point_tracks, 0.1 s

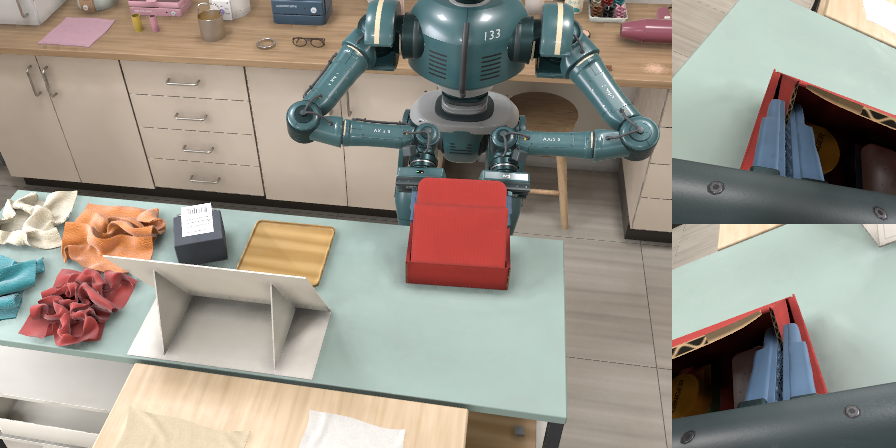R 188 -15 1742, -15 92 -36, -96 -5 29, 2. L 386 -4 1711, -7 92 -38, -100 -7 3, 2. Base. Camera 1273, -6 -75 -66
0: (421.1, 170.4, 1.786)
1: (420.1, 216.6, 1.739)
2: (410.8, 216.2, 1.745)
10: (503.0, 174.4, 1.756)
11: (498.7, 221.1, 1.711)
12: (508.3, 221.8, 1.711)
base: (0.000, 0.000, 0.000)

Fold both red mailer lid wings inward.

0: (420.3, 181.8, 1.832)
1: (419.4, 221.7, 1.763)
2: (411.0, 221.4, 1.768)
10: (502.5, 185.6, 1.800)
11: (498.8, 225.9, 1.733)
12: (507.5, 226.7, 1.731)
